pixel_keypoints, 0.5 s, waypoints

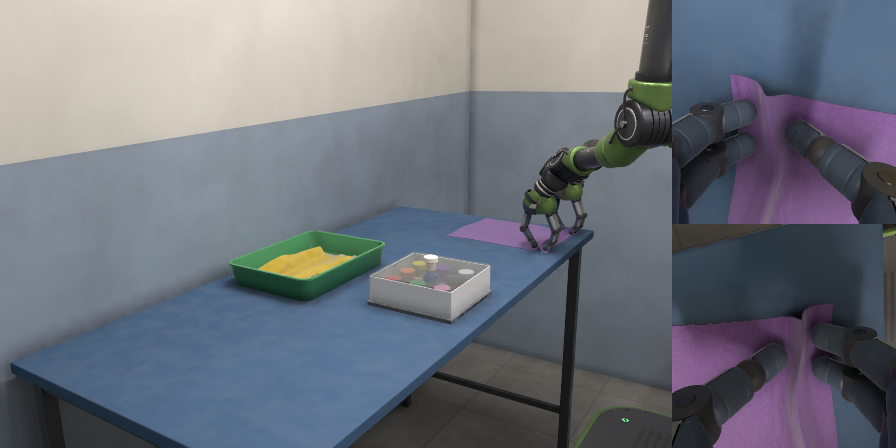R 689 10 1970, 4 97 25, 73 14 -67, 14, tips 0 -6 146, 12 25 147, -12 25 147. L 563 53 1823, 4 97 25, -82 -11 56, 17, tips 0 9 146, 12 -25 147, -12 -24 147. Base. Camera 555, -3 -97 -26

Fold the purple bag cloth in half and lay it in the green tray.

R728447500723504498730506503t500524486i500479493m500479493 L701466500696529498703529503t500483493i500512497m500512497 B500500500
